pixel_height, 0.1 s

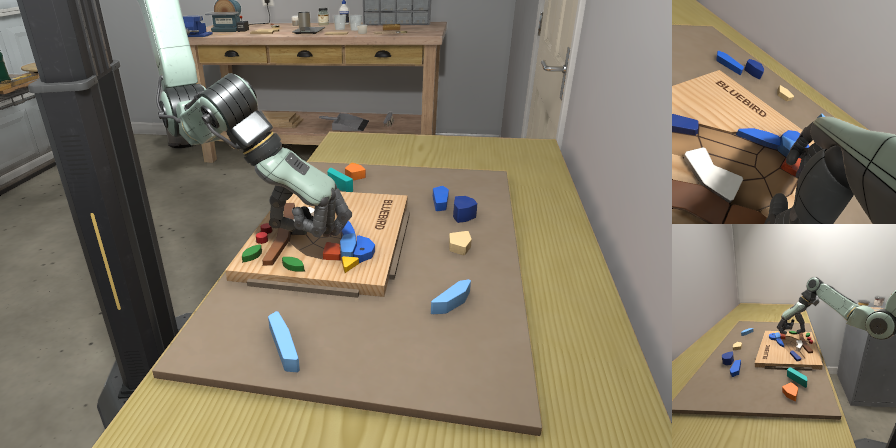R -66 448 809, -7 100 5, 97 8 -23, 29, tips 22 23 129, 22 89 130, 8 53 89, -13 48 79. Base. Camera 509, -2 47 88, 100 4 0

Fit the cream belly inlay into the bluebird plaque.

R333231062499498498501t500500500i500499500m500500500r500500500 B500500500
